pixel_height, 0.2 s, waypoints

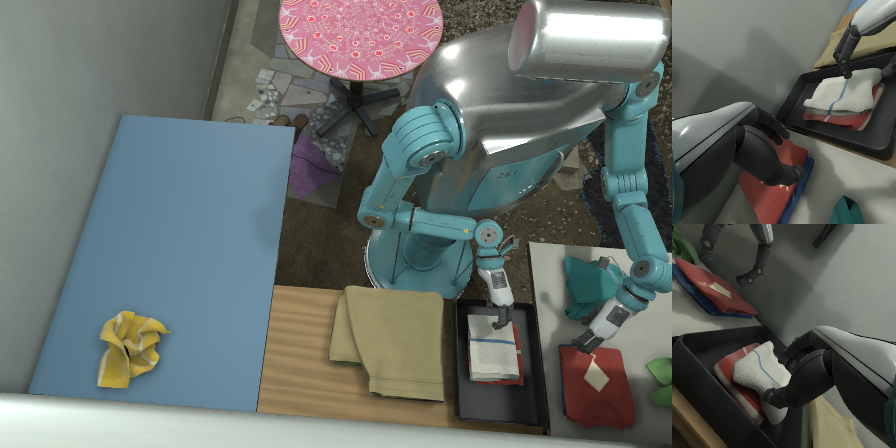R 435 1112 237, 6 91 -41, 13 -41 -90, 44, tips 15 17 125, 21 76 126, 4 76 125. L 628 1066 182, -5 100 -7, 56 9 82, 46, tips 15 -16 124, 21 -78 125, 4 -78 125. Base. Camera 1213, 2 92 40, 100 -2 0

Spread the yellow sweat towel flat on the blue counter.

R495309126501500501499t500499500i500500500m500500500 L581331147500499500499t500500500i500500500m500499500 B500500501
